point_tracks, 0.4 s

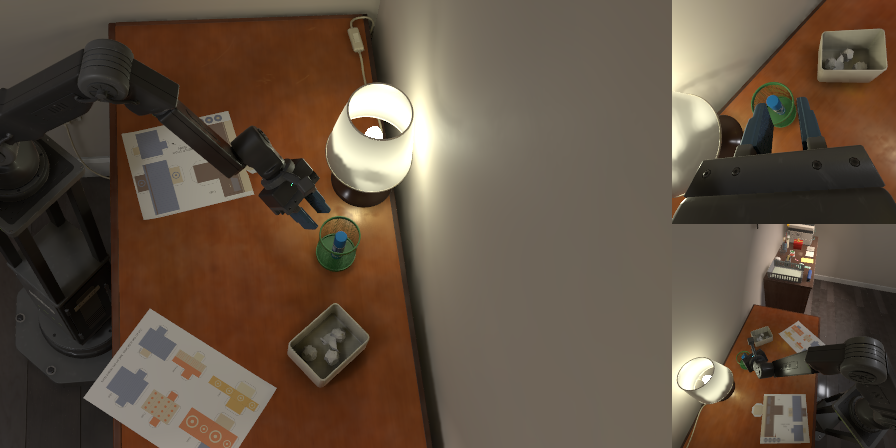R -40 -16 1688, 60 68 42, -57 73 -38, 31. Camera 2462, 9 -41 -91
0: (273.3, 169.1, 1.638)
1: (321.2, 204.5, 1.698)
2: (305.5, 224.3, 1.679)

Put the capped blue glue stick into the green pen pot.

0: (262.9, 166.3, 1.631)
1: (311.3, 202.1, 1.691)
2: (295.4, 222.0, 1.671)
